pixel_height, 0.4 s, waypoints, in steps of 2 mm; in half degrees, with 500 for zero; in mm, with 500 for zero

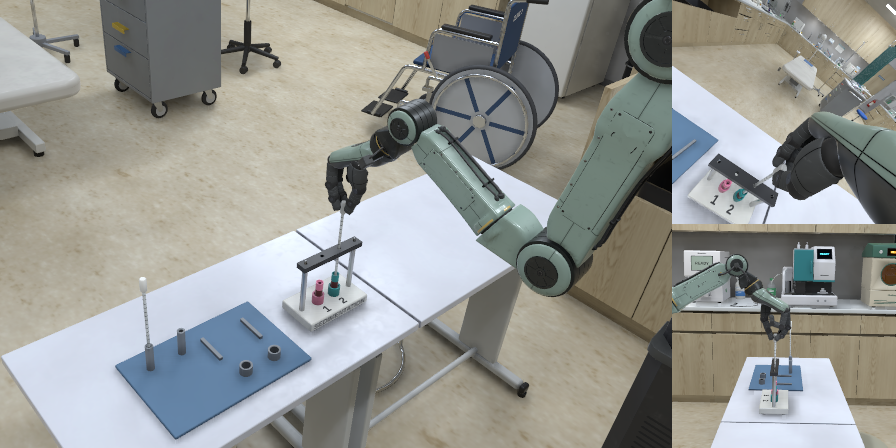R 88 746 1180, 0 100 -1, -67 1 74, 2, tips 19 44 149, 31 67 150, 8 63 149, -14 46 74. Camera 1742, 5 56 83, 100 -9 0

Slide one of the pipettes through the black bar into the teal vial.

R343207493500500500498t501506498i499495499m500498499r500501500
